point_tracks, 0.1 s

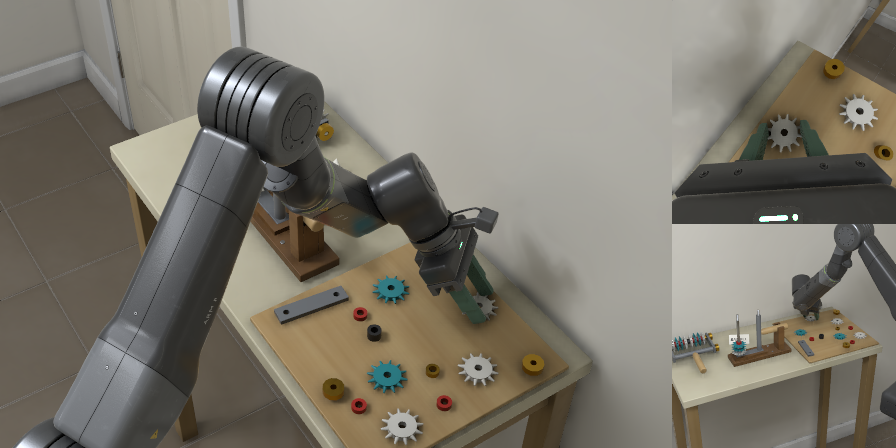R 208 111 1431, 52 72 46, -30 66 -69, 45. Camera 1102, 0 -72 -70
0: (440.0, 241.2, 1.375)
1: (483.5, 284.4, 1.453)
2: (474.4, 316.8, 1.408)

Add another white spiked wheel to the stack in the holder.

0: (439.4, 241.6, 1.375)
1: (480.1, 295.1, 1.438)
2: (477.0, 306.2, 1.423)
